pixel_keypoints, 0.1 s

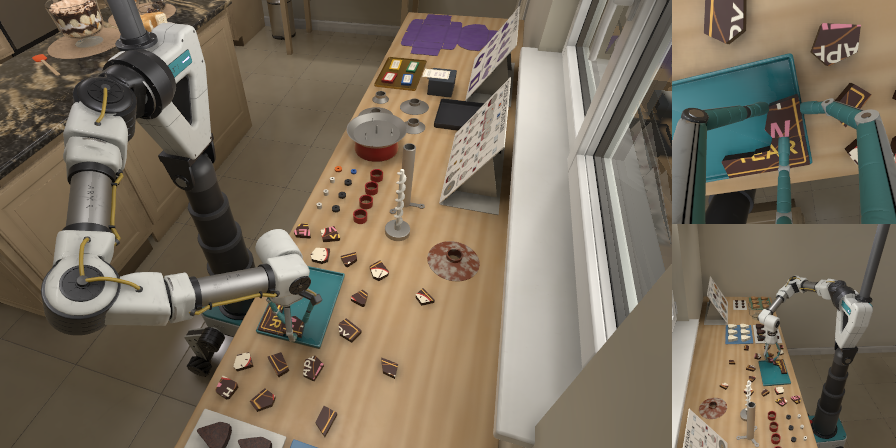R -106 260 1085, 5 69 72, -86 40 -33, 44, tips 0 -27 199, 24 15 199, -26 15 199. Base. Camera 1002, -5 -69 -72

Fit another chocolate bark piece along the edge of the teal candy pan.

R454611502468643501451657505t500506499i493495498m507495498 B500500500
